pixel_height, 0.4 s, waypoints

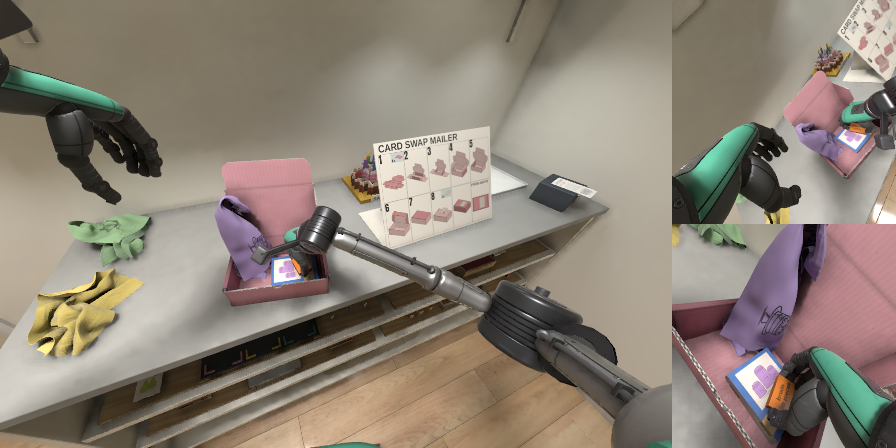R -86 449 363, 0 100 1, -50 -1 87, 45, tips 15 16 124, 21 76 125, 4 76 125, -12 71 121, -28 72 109. L -273 158 267, -1 100 0, -10 0 -99, 51, tips 15 -14 124, 21 -80 125, 4 -81 125, -13 -81 122, -28 -83 109. Base. Head -6 33. Camera 492, 1 66 75, 100 -1 0

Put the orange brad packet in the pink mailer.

R298262043500500500504t500498500i500503500m500503500r500503500l500503500 L130179335500500500501t500500500i500500500m500500500r500500500l500500500 B500500500 E501500
